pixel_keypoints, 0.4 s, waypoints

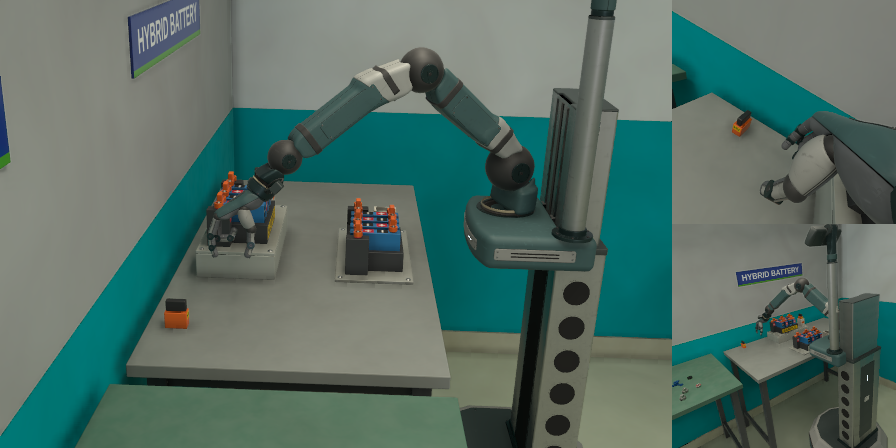R -228 60 1758, -2 100 9, -100 -2 3, 36, tips 15 11 124, 15 82 125, 6 43 74. Base. Camera 798, 3 -94 -35

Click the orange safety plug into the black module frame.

R348502457361589450331587450t500501500i500500500m500500500
